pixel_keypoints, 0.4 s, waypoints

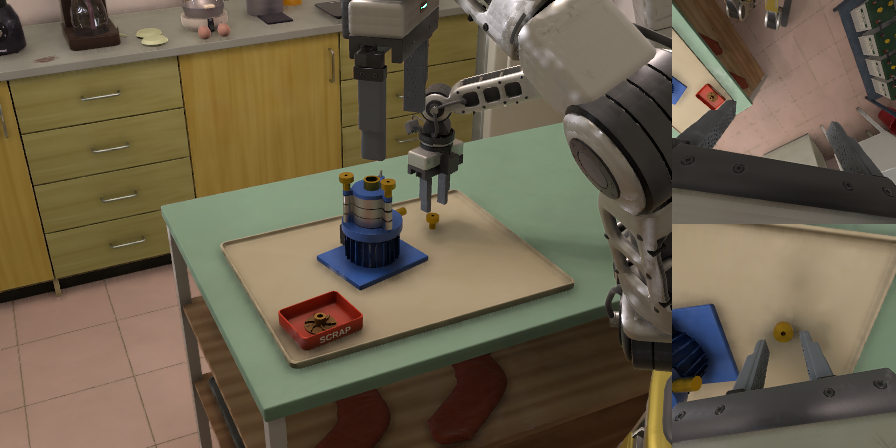R 196 -45 1585, 3 87 49, 74 -34 58, 39. L 55 -95 732, 3 87 49, -37 46 -81, 110. Base. Camera 804, -3 -87 -49

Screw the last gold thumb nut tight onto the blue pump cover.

R597405510586493510605478510 L559150500 B500500500
